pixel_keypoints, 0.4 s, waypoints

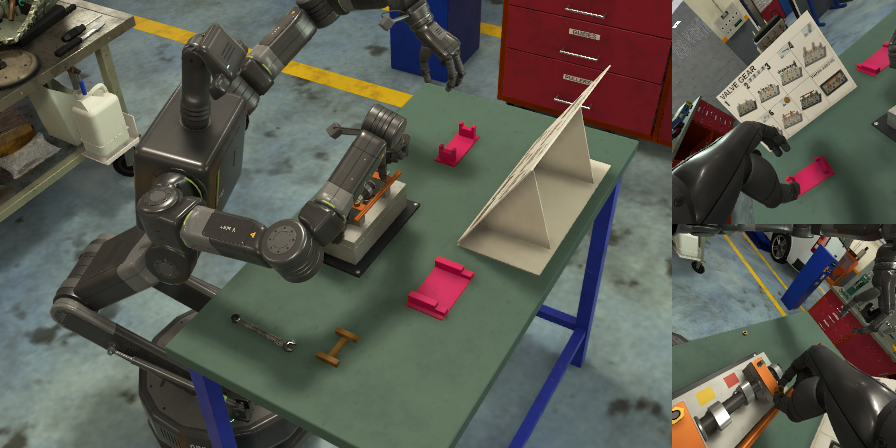R 104 -114 1813, 6 75 66, 13 -67 73, 1, tips 14 35 124, 16 58 124, 7 44 71, -10 40 63, -21 39 57. L 241 -334 1935, 7 74 67, -81 -34 47, 46, tips 14 -16 125, 24 -76 125, 6 -77 125, -10 -40 66, -21 -39 59. Camera 2119, -7 -74 -67

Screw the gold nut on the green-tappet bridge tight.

R544353500543423502549419497t502512496i502490496m500500496r500500496l500500497 L602218500587280501615292499t500500499i500500500m500500500r500500499l500500500
